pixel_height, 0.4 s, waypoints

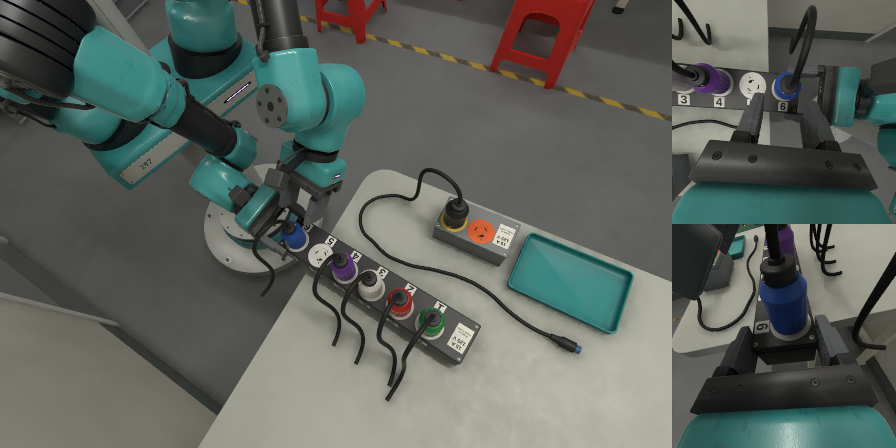R -176 625 275, 79 25 -56, -58 0 -82, 70. L -140 533 285, -38 80 -46, -77 0 64, 47. Camera 671, -14 90 42, 99 15 0

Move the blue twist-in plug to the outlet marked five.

R293233047500500500486 L287233102500499500500
